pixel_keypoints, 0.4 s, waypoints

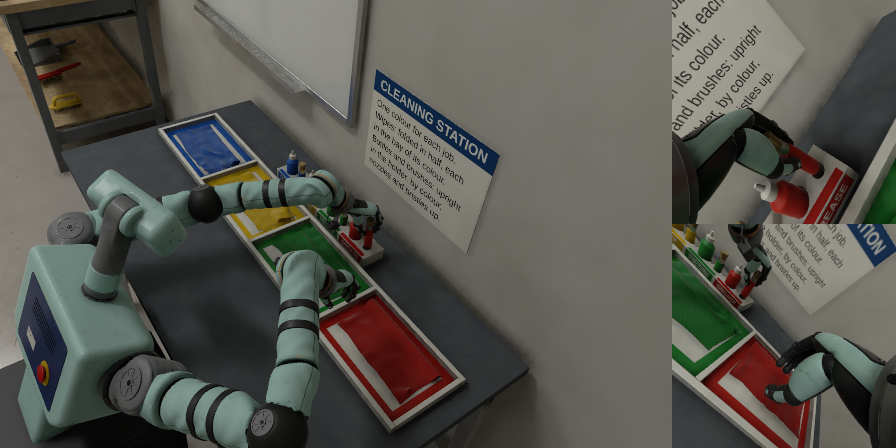R 5 163 1158, -2 70 71, 81 -41 42, 27, tips 13 19 104, 18 59 105, 3 59 105. L 88 16 1411, 15 68 72, -95 30 -8, 16, tips 12 -24 104, 17 -52 105, 4 -52 105. Base. Camera 1066, 7 -73 -68

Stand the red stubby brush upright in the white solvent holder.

R502558500493618501509605499t500500500i500500500m500500500 L527462502529512503536508502t501486496i500508497m500503499 B500500500
